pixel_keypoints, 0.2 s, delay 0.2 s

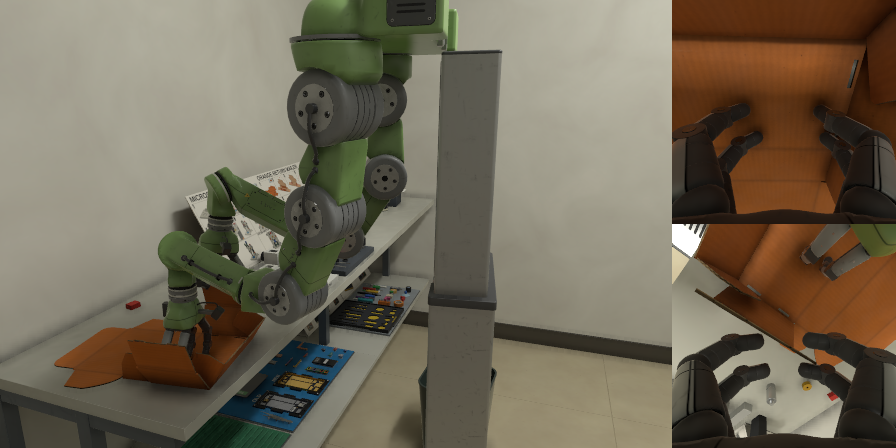R -297 156 1302, -12 97 22, -89 -1 -45, 37, tips 18 -27 129, 18 26 129, -18 23 129, -18 -23 129. L -327 303 1168, 0 97 25, -24 24 -94, 69, tips 18 40 145, 18 -45 143, -18 -33 144, -18 52 145. Base. Camera 596, -2 -97 -25

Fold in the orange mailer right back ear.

R372517544381583545356585539t500497501i500504502m500507502r500494502 L351642501347729507363704495t500501501i500506502m500494501r500492502 B500500500
